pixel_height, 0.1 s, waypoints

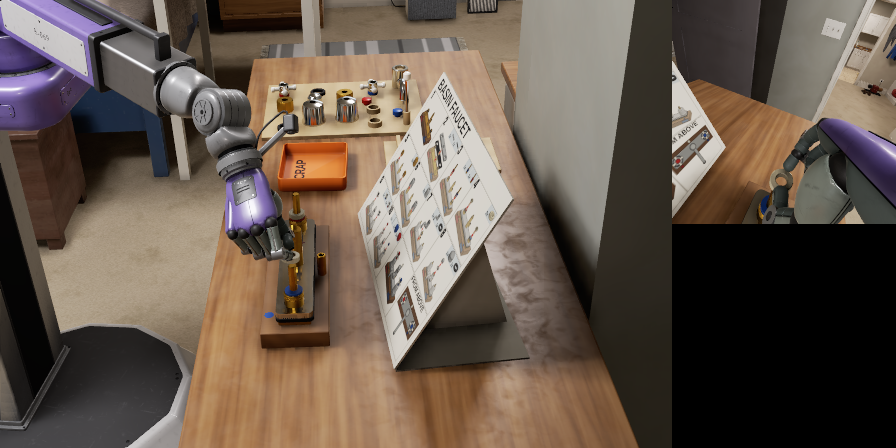R -92 693 1025, 40 92 -5, -1 -5 -100, 4, tips 17 29 105, 18 62 105, 7 33 73, -8 29 66, -17 31 58. Camera 824, -2 53 85, 100 4 0

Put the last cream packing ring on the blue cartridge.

R290262123500502500496t500501499i501496497m500500502l502499502
